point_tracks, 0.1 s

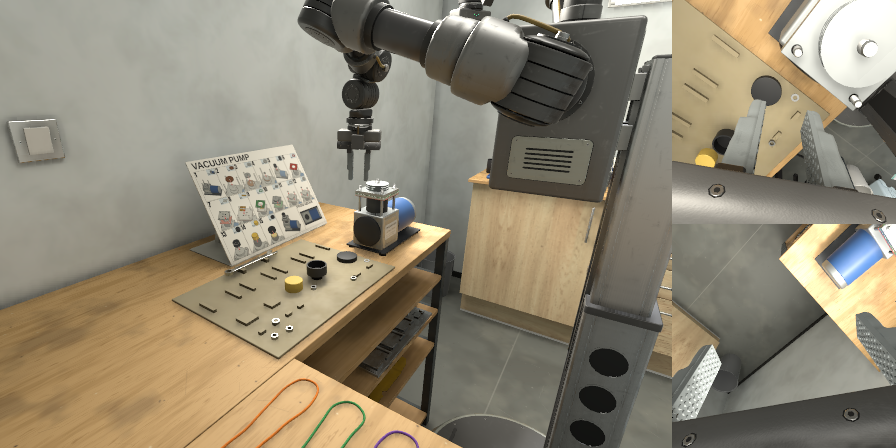R 375 -482 1079, -1 94 34, -91 13 -39, 110. L 61 -131 1007, -1 94 34, 98 7 -16, 30. Base. Camera 444, 0 -94 -34
0: (469.7, 9.9, 1.039)
1: (481.5, 57.7, 1.104)
2: (446.6, 56.0, 1.054)
10: (358.7, 129.1, 0.966)
11: (366.7, 175.0, 1.003)
12: (348.2, 174.1, 1.011)
base: (0.000, 0.000, 0.000)

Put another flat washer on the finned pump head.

0: (469.8, 10.1, 1.040)
1: (481.6, 57.8, 1.105)
2: (446.7, 56.1, 1.055)
10: (347.9, 142.6, 0.919)
11: (356.6, 190.5, 0.953)
12: (337.6, 189.2, 0.965)
